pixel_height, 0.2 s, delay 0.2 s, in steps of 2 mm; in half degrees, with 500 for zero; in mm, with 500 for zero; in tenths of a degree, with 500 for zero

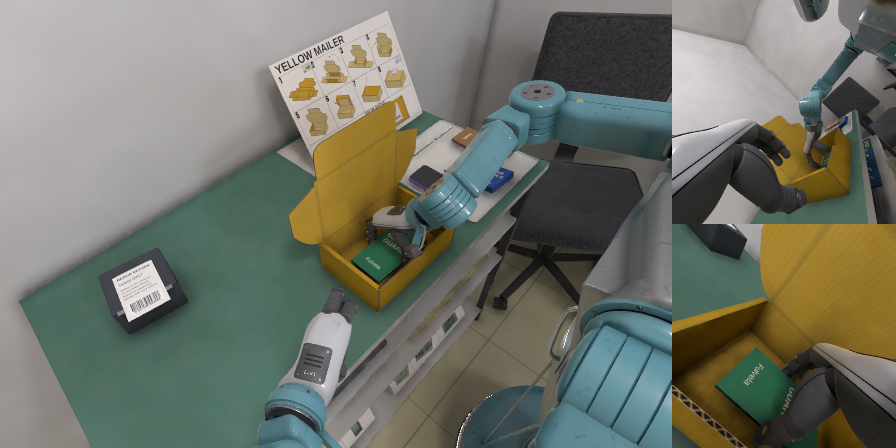R 70 649 530, 0 100 0, -69 0 72, 75, tips 15 2 125, 21 91 126, 4 91 125. L -19 502 267, 17 77 62, -19 64 -74, 46, tips 15 -16 125, 22 -77 125, 4 -77 125. Base. Camera 1471, -4 73 68, 100 6 0

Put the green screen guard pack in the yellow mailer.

R388250409500500500503t500499500i500501500m500501500 L343330485500500500501t500501500i500500500m500499501
